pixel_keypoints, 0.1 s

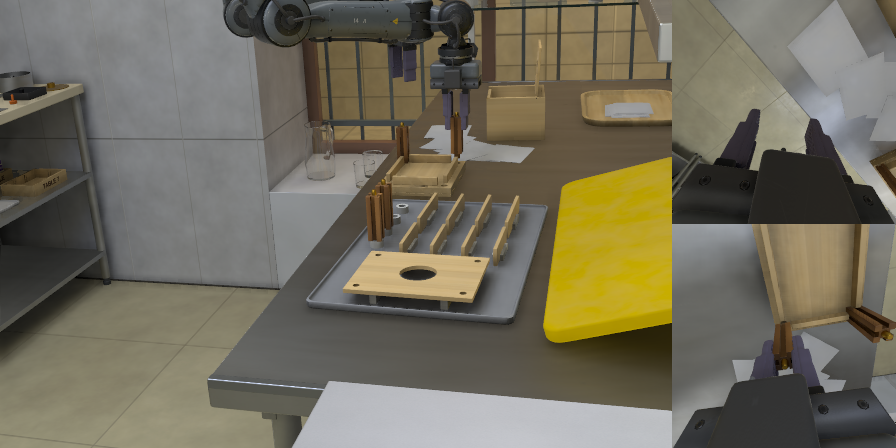R 243 -204 1743, 6 94 34, -96 -4 29, 21. L 161 -358 2068, 7 94 35, 40 29 -87, 56. Base. Camera 523, -7 -94 -34

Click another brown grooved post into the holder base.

R618265502624354503614354500 L564200500 B500500500
